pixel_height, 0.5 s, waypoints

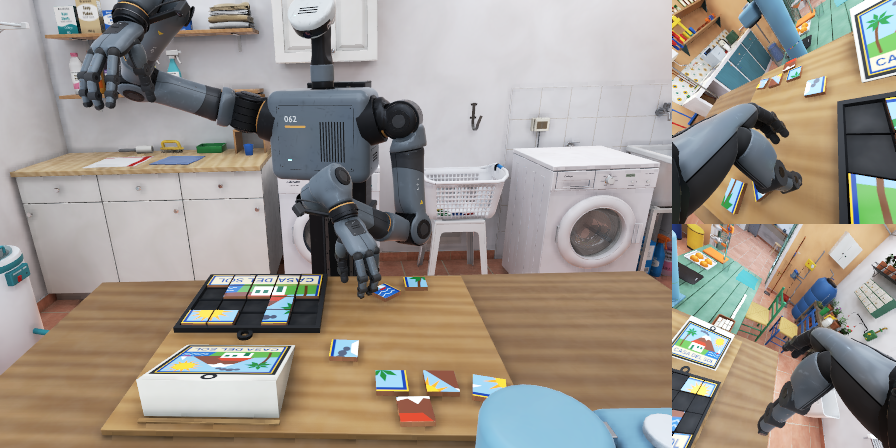R -380 44 837, 0 100 0, -30 0 -96, 96, tips 17 -13 122, 29 106 123, 6 107 125, -18 107 121. L 27 435 839, -1 100 1, -56 -1 83, 57, tips 16 -10 123, 27 -83 124, 6 -83 124, -13 -41 66. Base. Camera 497, -1 34 94, 100 3 0

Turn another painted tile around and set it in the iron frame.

R128097452500500500500i500500500m500500500r500500500 L381278050500491498501t500499500i500500500m500500500r500500500 B500500500
